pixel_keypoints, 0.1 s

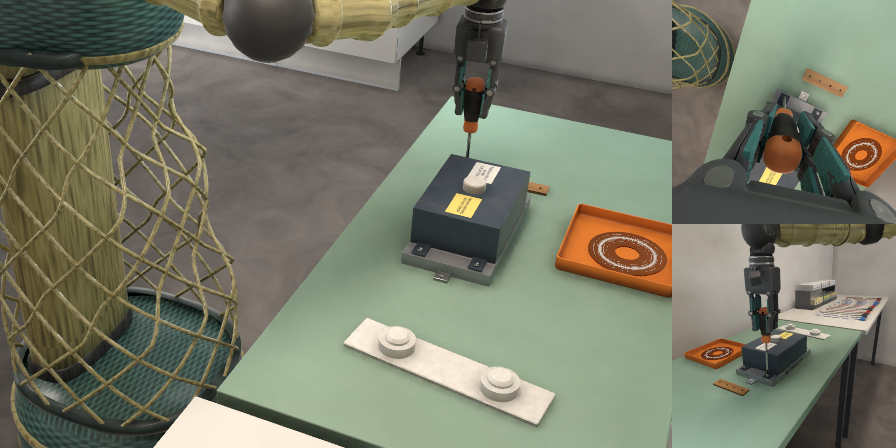R 241 -214 1615, -2 84 54, 96 16 -21, 30. Camera 1701, 3 -84 -54

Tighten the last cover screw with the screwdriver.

R644219500624318495648316505
